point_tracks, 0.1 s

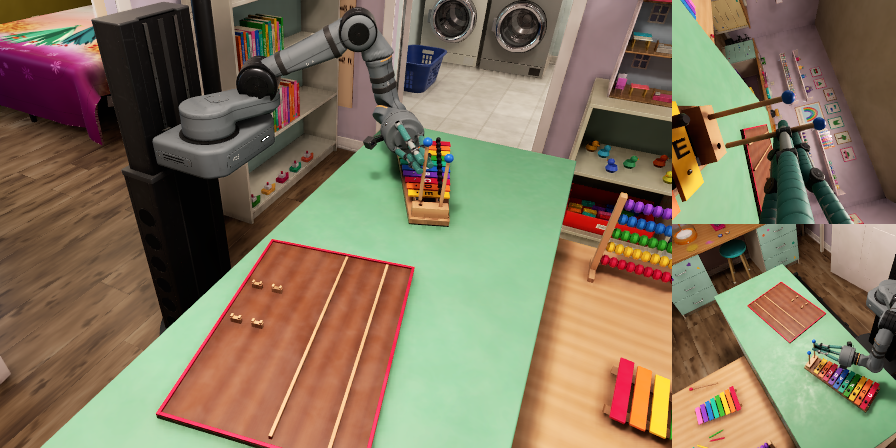R 195 -136 1084, 16 57 -80, 50 -75 -43, 14. Base. Camera 665, 2 -81 -58
0: (406.4, 139.6, 1.180)
1: (417.0, 168.8, 1.091)
2: (425.8, 156.6, 1.076)
base: (0.000, 0.000, 0.000)

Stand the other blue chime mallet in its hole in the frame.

0: (406.4, 139.9, 1.181)
1: (417.7, 168.1, 1.090)
2: (424.9, 158.1, 1.078)
